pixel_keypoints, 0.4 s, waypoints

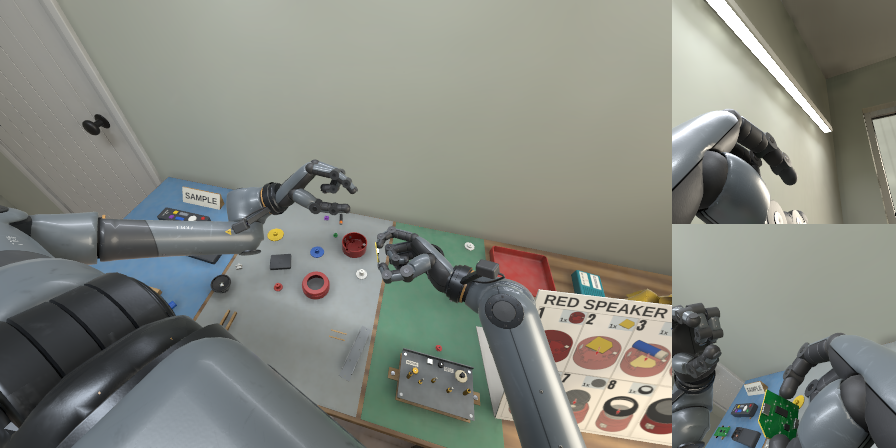R 77 63 529, -98 11 14, 3 -68 74, 19, tips 17 22 108, 26 70 109, 6 44 65, -13 41 58. L 19 -49 504, 92 37 -11, -31 88 38, 12, tips 17 -27 123, 25 -66 125, 6 -44 75, -13 -40 67. Base. Camera 1517, 0 -67 -74

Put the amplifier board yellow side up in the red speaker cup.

R630536451564510450565501439t500503499i500495498m500500500r500500500 L481442487538491489546463484t500501500i500499500m500500500r500500499 B500500500
